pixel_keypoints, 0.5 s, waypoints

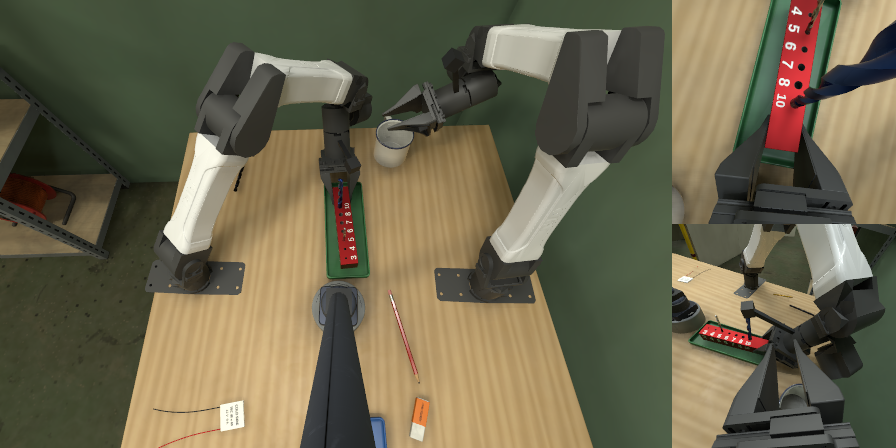R 103 -196 571, -90 35 26, -35 -94 5, 26. L 12 -58 692, 5 84 55, -100 9 -4, 36. Camera 623, 0 -42 -91

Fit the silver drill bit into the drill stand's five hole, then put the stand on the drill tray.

R617300500558360500549327500 L502385500488462499520458500
